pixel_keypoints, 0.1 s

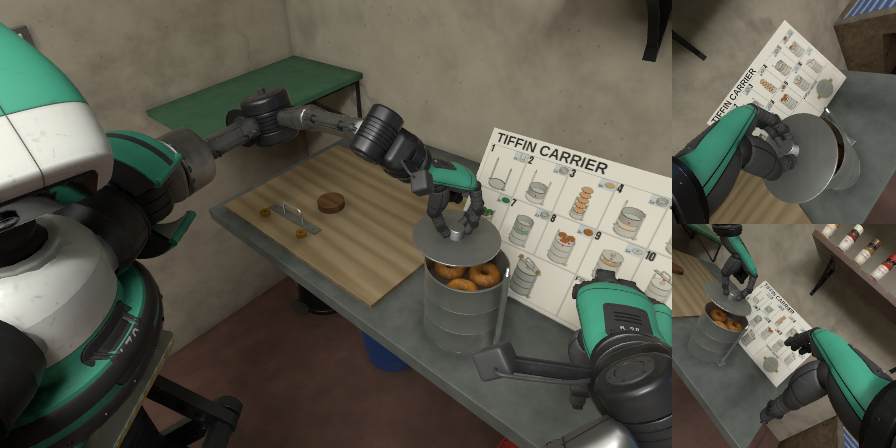R 265 128 498, 24 50 83, 30 -85 43, 96, tips 15 -12 123, 21 106 124, 4 106 125, -13 107 122, -28 104 102. L 192 5 741, 18 77 62, -94 31 -11, 17, tips 15 -30 124, 24 -63 126, 6 -62 125, -10 -43 56, -22 -41 51. Base. Camera 706, -10 -79 -60

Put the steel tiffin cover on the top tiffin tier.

R772616500t500500500i500500500r500500500 L621417479616515482628509480t502481494i498511497m500508497r500500500l500500500 B500500500
